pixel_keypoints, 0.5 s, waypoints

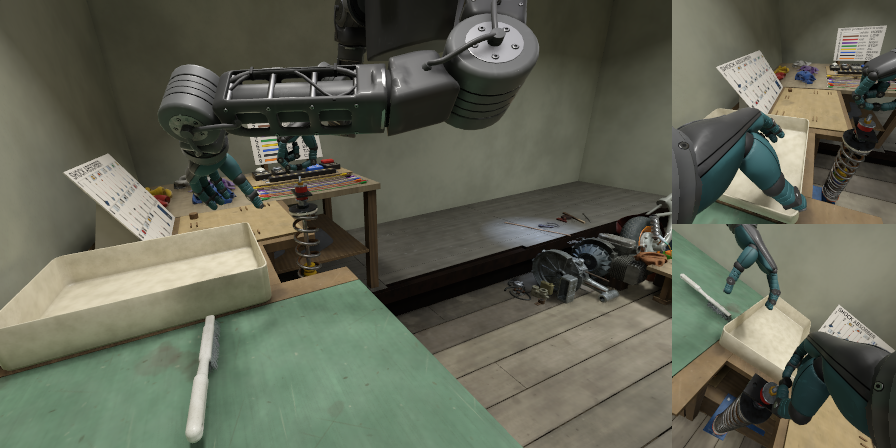R -92 -129 777, 6 93 35, -92 19 -33, 5, tips 17 30 107, 18 57 109, 7 44 65, -10 42 57. L -182 -47 598, 36 66 66, 79 16 -59, 91, tips 15 6 124, 21 -99 125, 4 -100 125, -13 -99 121. Base. Camera 1182, -7 -94 -35

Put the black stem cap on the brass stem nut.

R456347503465423501459424504t500502499i501494497m500500501r500499501 L362383500t500500500i500500500m500500500r500500500 B499500500
